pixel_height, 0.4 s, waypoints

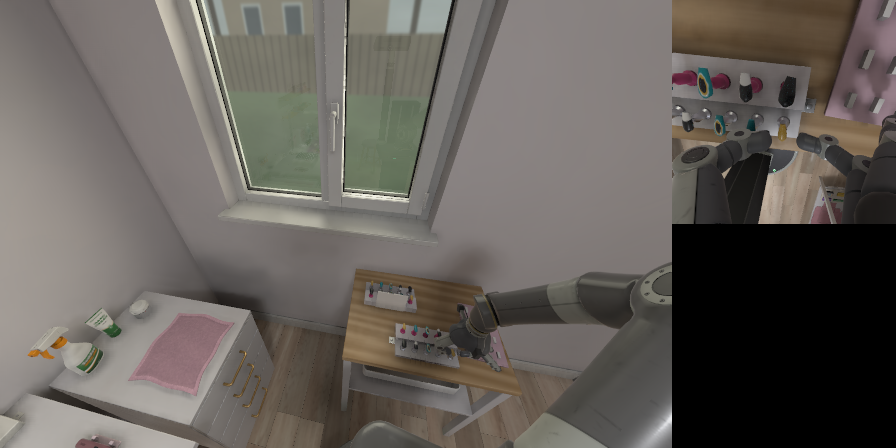R 414 837 336, -4 100 0, 99 4 -14, 29, tips 0 -27 158, 30 124 158, 0 26 160, -30 124 158. Base. Camera 890, 0 62 79, 100 0 0

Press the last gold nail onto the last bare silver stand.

R459346104500500500511t500494500i500501499m500505500r500501499 B500500500
